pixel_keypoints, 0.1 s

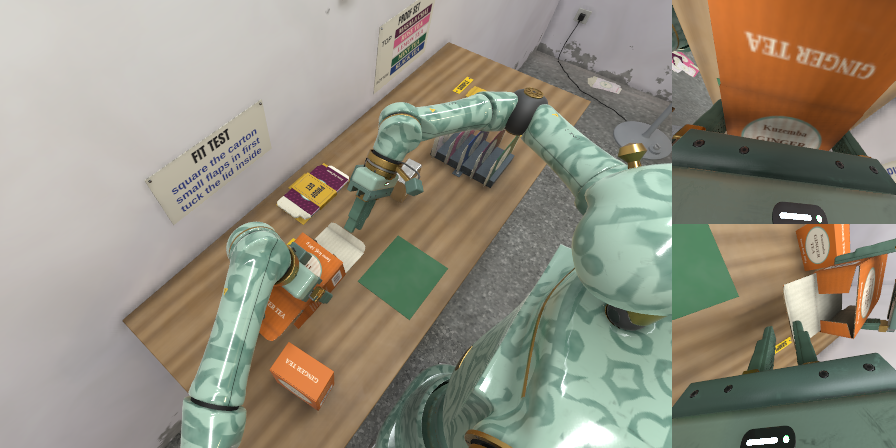R 39 0 784, -38 84 39, -52 16 -84, 24. L -61 106 732, 24 31 92, -76 -53 37, 103. Base. Camera 847, 0 -55 -83

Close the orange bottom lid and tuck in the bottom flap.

R551432579523505528516501524 L445562500446555499491609502
